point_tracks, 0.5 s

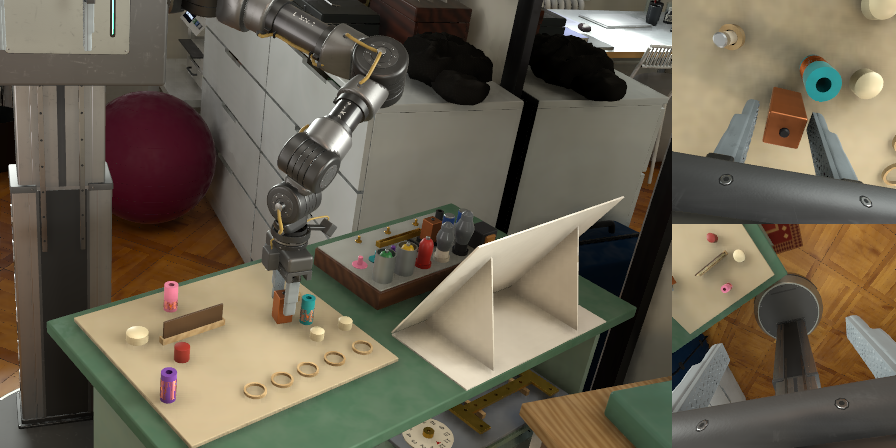R -433 -273 1321, -12 88 46, -93 6 -36, 110. L -96 139 1621, -12 88 46, 42 47 -78, 46. Base. Camera 925, 12 -88 -46
0: (42.0, -41.9, 1.266)
1: (89.4, 40.8, 1.344)
2: (-2.2, 39.2, 1.298)
10: (288.7, 242.2, 1.566)
11: (289.4, 309.0, 1.595)
12: (275.9, 289.7, 1.647)
base: (0.000, 0.000, 0.000)

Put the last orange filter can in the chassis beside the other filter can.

0: (42.2, -41.9, 1.266)
1: (89.5, 40.8, 1.344)
2: (-2.1, 39.2, 1.298)
10: (288.5, 242.3, 1.566)
11: (284.4, 302.2, 1.614)
12: (280.3, 296.4, 1.629)
